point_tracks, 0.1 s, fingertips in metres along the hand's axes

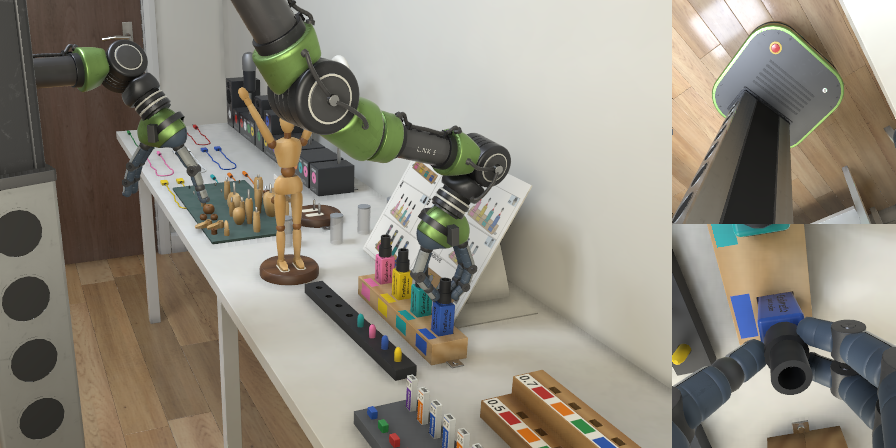R 185 115 1392, 6 93 36, 94 -18 29, 16, tips 0 -17 144, 12 16 146, -12 16 146. L -312 -60 1493, -1 94 34, 96 11 -26, 126, tips 0 75 145, 12 -74 147, -12 -74 147. Base. Camera 697, 1 -94 -34
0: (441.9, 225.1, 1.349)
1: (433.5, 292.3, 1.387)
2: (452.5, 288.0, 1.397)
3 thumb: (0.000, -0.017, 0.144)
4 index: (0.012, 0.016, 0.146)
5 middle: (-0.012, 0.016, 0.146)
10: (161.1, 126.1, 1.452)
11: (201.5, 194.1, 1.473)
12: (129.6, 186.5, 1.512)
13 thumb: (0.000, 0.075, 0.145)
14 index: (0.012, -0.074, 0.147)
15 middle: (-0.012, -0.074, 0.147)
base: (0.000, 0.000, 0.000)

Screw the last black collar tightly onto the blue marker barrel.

0: (441.8, 223.6, 1.355)
1: (436.8, 289.3, 1.396)
2: (448.9, 290.2, 1.390)
3 thumb: (0.000, -0.009, 0.141)
4 index: (0.012, 0.009, 0.144)
5 middle: (-0.012, 0.009, 0.144)
10: (161.0, 126.2, 1.452)
11: (201.5, 194.1, 1.473)
12: (129.5, 186.5, 1.512)
